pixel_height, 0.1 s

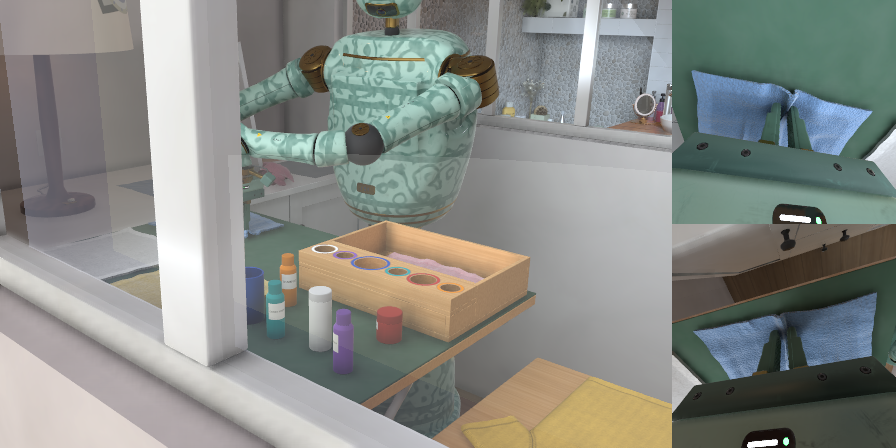R -356 502 1699, 0 100 0, 69 0 72, 11. L -220 502 1569, 0 100 1, -70 1 -71, 11. Base. Camera 517, 0 30 95, 100 -1 0

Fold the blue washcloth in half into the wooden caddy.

R194214011501500499496 L240230011500500500495 B500500500
